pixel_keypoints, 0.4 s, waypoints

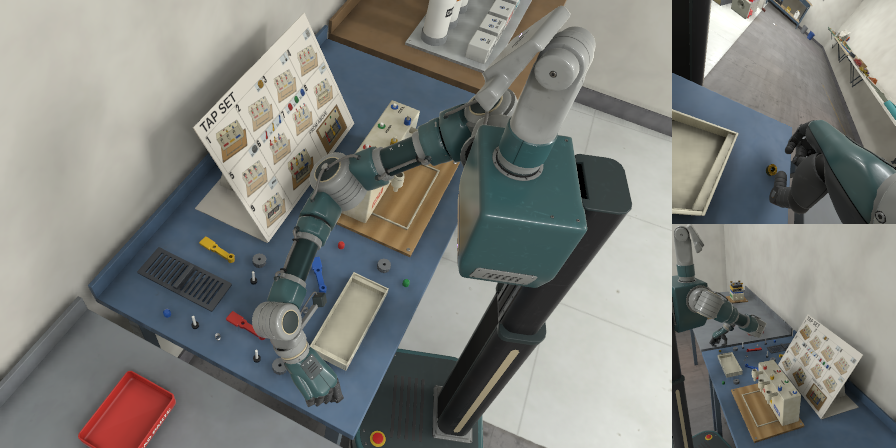R -36 347 1243, -6 58 81, 74 57 -35, 16, tips 17 25 106, 17 69 108, 6 44 74, -10 40 66, -22 39 59. Base. Camera 2042, 7 -59 -80

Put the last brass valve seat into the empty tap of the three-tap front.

R482723530475748526485761528t500500500i500500500m500500499r500500500l500500499 B500500500
